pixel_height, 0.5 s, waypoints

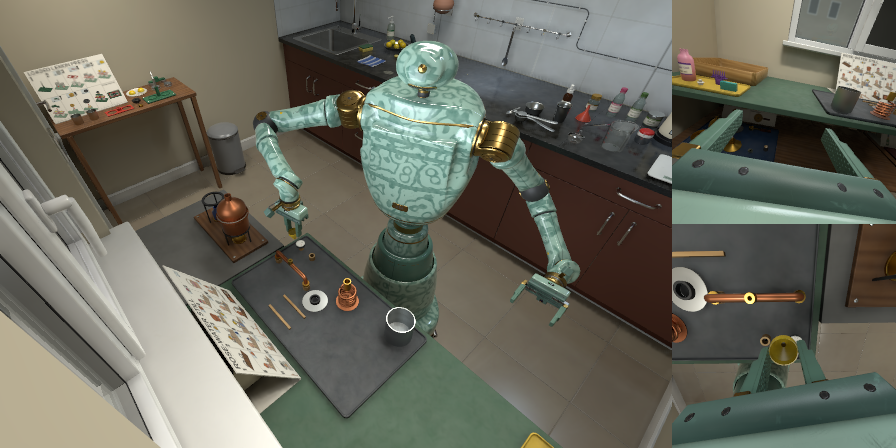R -171 910 927, -1 100 -1, -81 0 59, 36. L 581 972 627, -72 7 -69, -68 5 73, 110. Base. Camera 1058, -2 69 72, 100 2 0

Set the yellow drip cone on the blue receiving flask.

R248198257499537500497 L532309086 B500500500
